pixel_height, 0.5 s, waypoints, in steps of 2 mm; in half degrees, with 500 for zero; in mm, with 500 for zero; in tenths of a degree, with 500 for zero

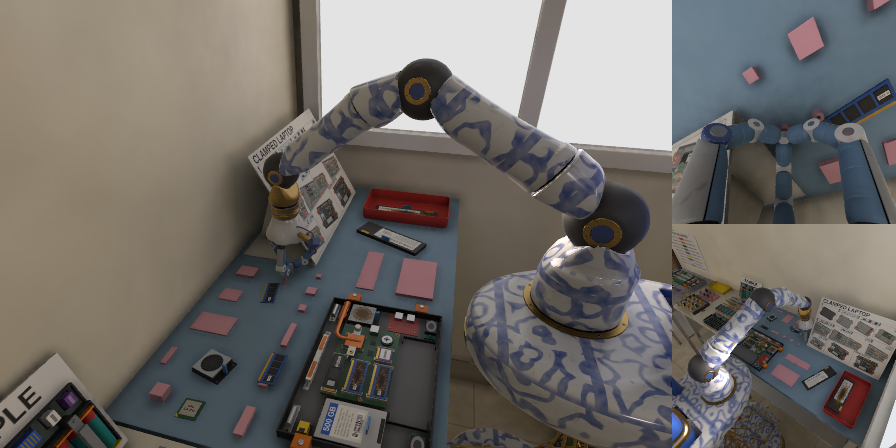R -108 587 820, 1 100 6, -97 3 -26, 8, tips 0 -13 132, 11 6 132, -10 6 133. Base. Camera 1401, 0 50 87, 100 0 0

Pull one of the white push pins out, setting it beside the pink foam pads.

R290269404500500500492t500502499i496498498m503499499 B500500500
